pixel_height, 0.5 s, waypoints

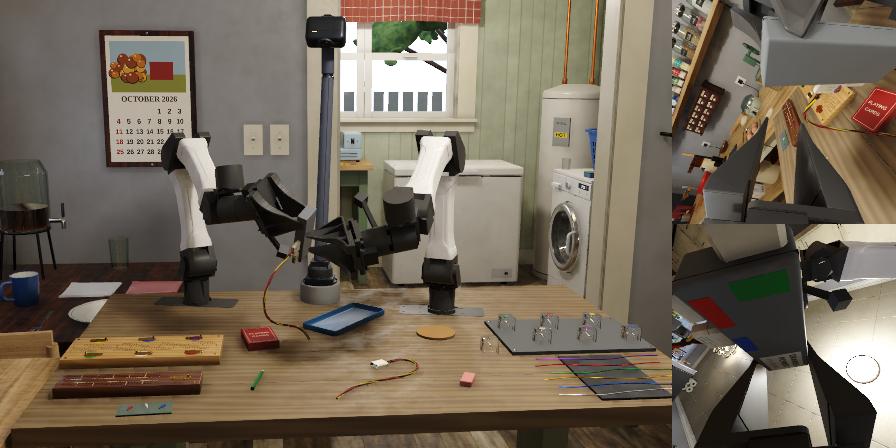R -63 274 1463, 81 -19 -56, 45 -42 79, 44. L -44 307 1405, -98 20 -8, 15 90 41, 33. Camera 537, 0 19 98, 100 0 0

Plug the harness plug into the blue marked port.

R339251198491477560490 L334269193489473475500
